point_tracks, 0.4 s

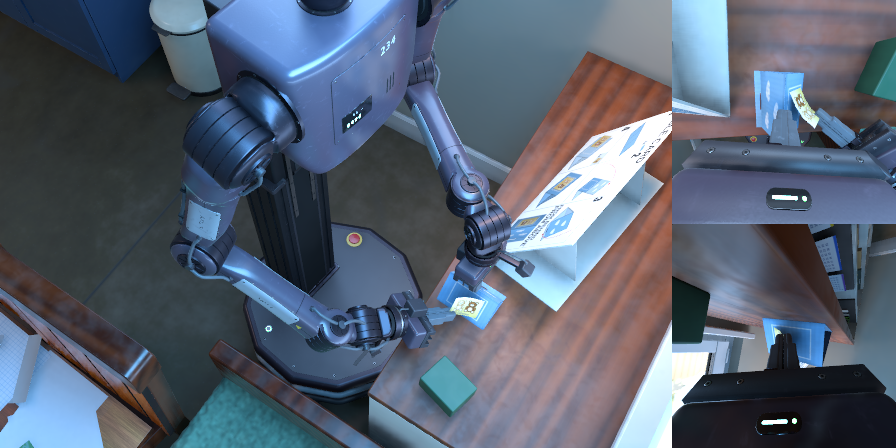R 230 186 1460, 87 -5 49, -40 -65 65, 0. L 282 123 1442, 6 56 83, -64 65 -40, 0. Base. Camera 1425, -4 -46 -88
0: (398.4, 320.2, 1.402)
1: (449.1, 317.1, 1.454)
2: (444.3, 309.9, 1.467)
10: (480.8, 252.6, 1.343)
11: (471.3, 287.0, 1.438)
12: (476.9, 280.2, 1.446)
base: (0.000, 0.000, 0.000)

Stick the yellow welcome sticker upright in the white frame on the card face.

0: (399.8, 313.3, 1.419)
1: (449.9, 310.6, 1.471)
2: (445.1, 303.6, 1.484)
10: (479.9, 253.4, 1.347)
11: (470.4, 287.6, 1.443)
12: (476.1, 280.7, 1.451)
